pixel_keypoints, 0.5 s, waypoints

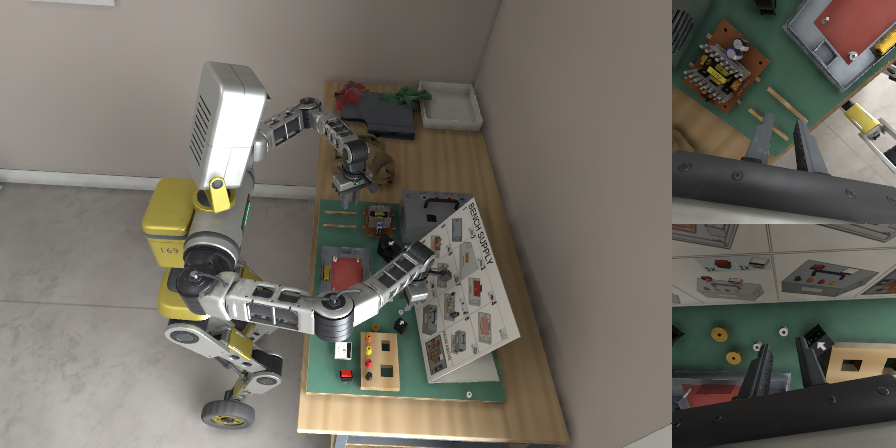R 192 214 1252, -5 65 76, 23 75 -62, 29. L 43 -66 1397, -6 65 76, -88 33 -35, 25. Base. Camera 1988, 5 -64 -76

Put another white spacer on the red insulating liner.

R571595537562617534566639535 L516425500507470500519464500 B500500500
